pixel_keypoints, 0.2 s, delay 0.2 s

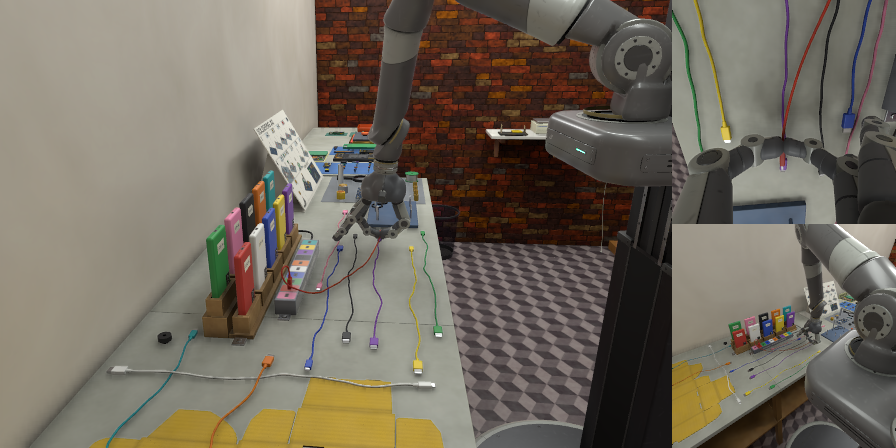R 113 32 1365, -5 93 36, -98 -11 15, 0, tips 0 -12 158, 30 107 171, 0 7 161, -30 97 176. Base. Camera 1338, -1 -94 -34

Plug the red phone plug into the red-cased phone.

R562446530562510528554507532t500511494i500500500m500483489r500500500
